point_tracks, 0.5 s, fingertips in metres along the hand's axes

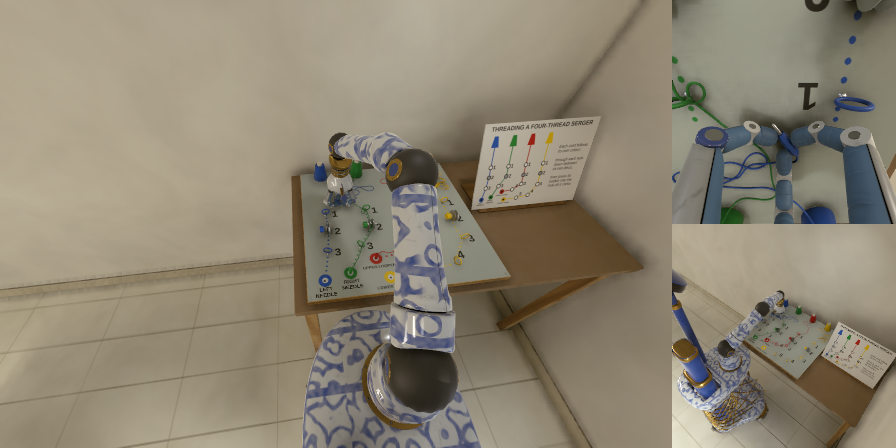R 12 -79 922, -1 62 78, -93 -30 23, 18, tips 0 -17 133, 15 9 133, -15 9 133. Base. Head -6 51. Camera 1456, 0 -62 -78
0: (338.8, 178.1, 0.828)
1: (342.7, 203.7, 0.918)
2: (333.5, 200.9, 0.926)
3 thumb: (0.000, -0.017, 0.133)
4 index: (0.015, 0.009, 0.133)
5 middle: (-0.015, 0.009, 0.133)
base: (0.000, 0.000, 0.000)
head: (-0.113, 0.897)

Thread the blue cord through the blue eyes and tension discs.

0: (338.8, 179.2, 0.832)
1: (342.6, 204.5, 0.922)
2: (333.5, 201.7, 0.930)
4 index: (0.015, 0.008, 0.133)
head: (-0.111, 0.897)
